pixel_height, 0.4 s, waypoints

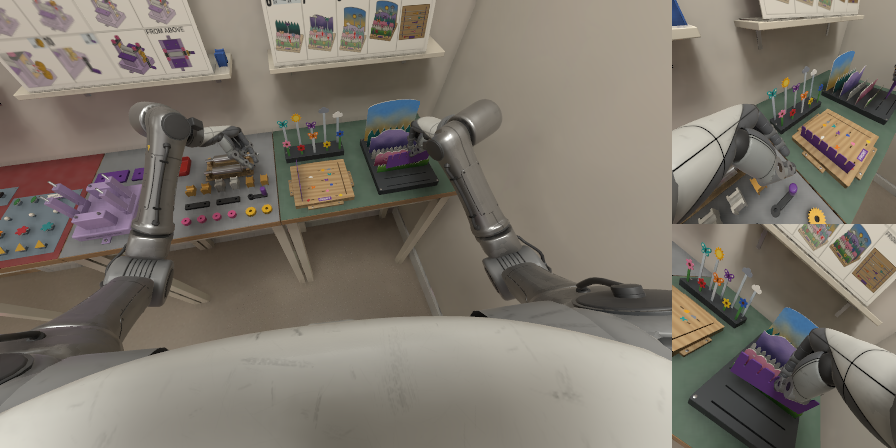R 236 487 544, -4 99 14, -29 -14 95, 0, tips 18 46 133, 18 57 135, 7 48 69, -11 45 62. L -249 481 495, 49 85 -20, -23 -9 -97, 3, tips 16 -36 135, 17 -64 135, 7 -47 81, -11 -44 72. Base. Camera 620, 0 86 50, 100 0 0

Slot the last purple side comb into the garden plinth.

R401141169501463500501t505539476i509460474m500501498r500502498 L251161139500500500501t499500500i500499500m500500500r500500500 B500500500
